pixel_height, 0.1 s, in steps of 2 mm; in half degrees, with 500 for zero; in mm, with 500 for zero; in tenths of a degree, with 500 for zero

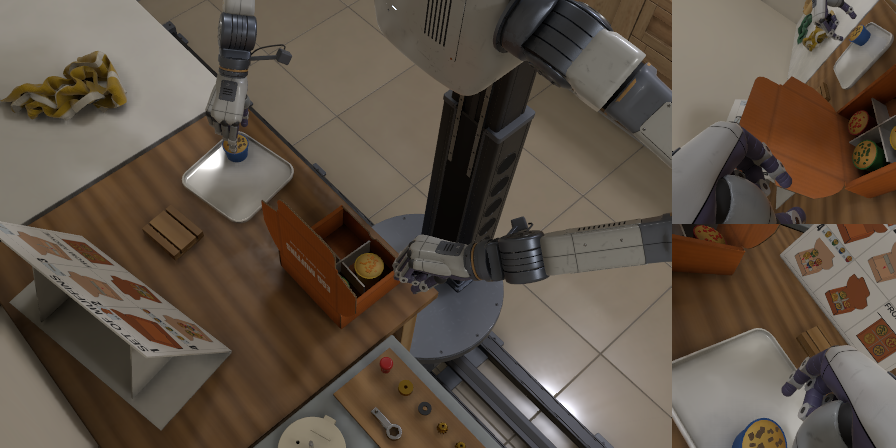R -212 1294 1037, 0 100 0, -24 0 -97, 38, tips 15 10 125, 15 83 125, 6 44 74, -10 40 66, -22 39 60. L 118 1163 617, -44 89 -15, 80 31 -52, 10, tips 15 -29 124, 15 -65 125, 6 -44 75, -10 -40 66, -21 -39 60. Base. Camera 2164, 0 85 53, 100 0 0

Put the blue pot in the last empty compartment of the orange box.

R232129434500502500501m500500500r500500500l500500500 L407280500500500500501t500500500i500501500m500500500r500499500l500500500 B500500500
